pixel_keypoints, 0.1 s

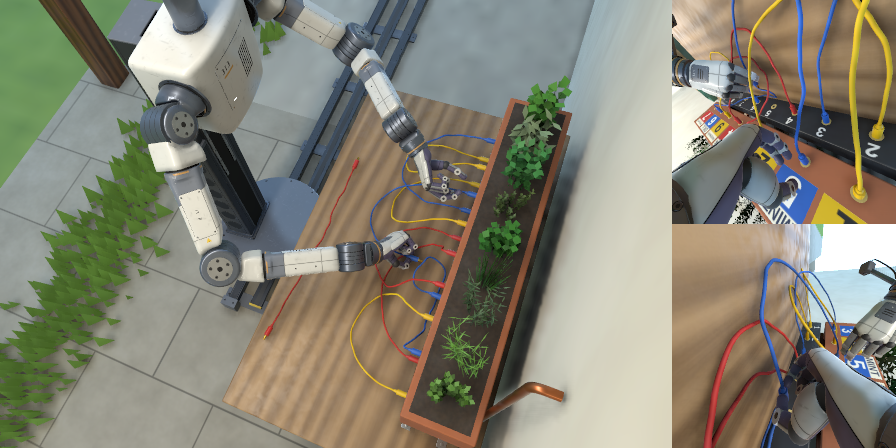R 215 95 1473, 76 51 41, 38 -85 36, 3, tips 17 33 107, 18 58 108, 7 45 63, -10 43 56, -22 42 51. L 326 -106 1404, 96 28 -6, 27 -94 -20, 27, tips 15 -26 124, 24 -68 125, 6 -68 125, -10 -40 66, -21 -39 59. Base. Camera 1422, -10 -42 -90

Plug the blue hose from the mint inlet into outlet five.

R542523488573559489574552487t500506498i501494497m500499501r500500500l500500500 L578420500624424499618454500t500500500i500500500m500500500r500500500l500500499 B500500500
